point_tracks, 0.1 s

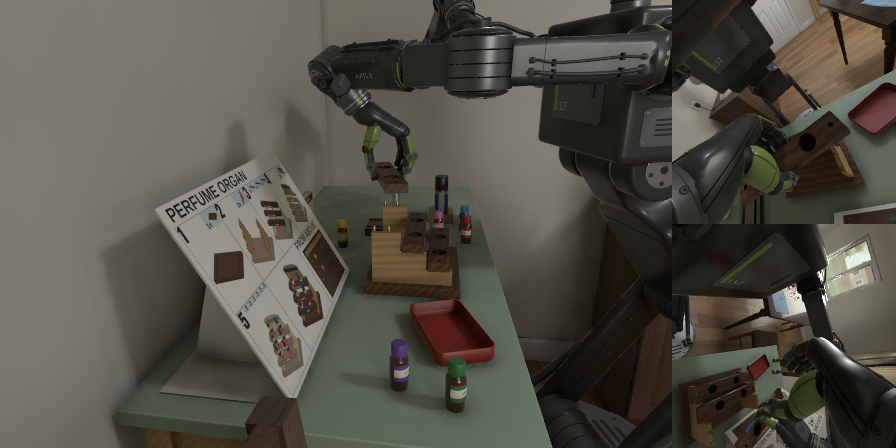R 256 -285 898, -31 95 6, 49 22 -85, 52, tips 15 13 124, 21 81 126, 4 81 125, -13 81 121, -27 83 110. L 102 -98 868, 4 95 32, -100 3 4, 35, tips 15 -20 124, 21 -70 125, 4 -70 125, -13 -69 121, -28 -67 109. Base. Camera 1185, -4 -95 -31
0: (483.3, 21.1, 0.891)
1: (450.5, 80.8, 0.929)
2: (477.0, 78.9, 0.868)
3: (0.015, 0.013, 0.124)
4: (0.021, 0.081, 0.126)
5: (0.004, 0.081, 0.125)
6: (-0.013, 0.081, 0.121)
7: (-0.027, 0.083, 0.110)
10: (387.7, 108.1, 0.830)
11: (373.8, 172.7, 0.869)
12: (402.6, 171.6, 0.867)
13: (0.015, -0.020, 0.124)
14: (0.021, -0.070, 0.125)
15: (0.004, -0.070, 0.125)
16: (-0.013, -0.069, 0.121)
17: (-0.028, -0.067, 0.109)
base: (0.000, 0.000, 0.000)

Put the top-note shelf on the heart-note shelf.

0: (483.1, 21.3, 0.891)
1: (450.3, 81.0, 0.930)
2: (476.9, 79.1, 0.868)
6: (-0.013, 0.081, 0.122)
7: (-0.028, 0.084, 0.109)
10: (389.3, 108.5, 0.845)
11: (379.4, 171.6, 0.887)
12: (400.3, 171.5, 0.878)
13: (0.013, -0.036, 0.121)
14: (0.021, -0.062, 0.123)
15: (0.004, -0.066, 0.124)
16: (-0.013, -0.066, 0.121)
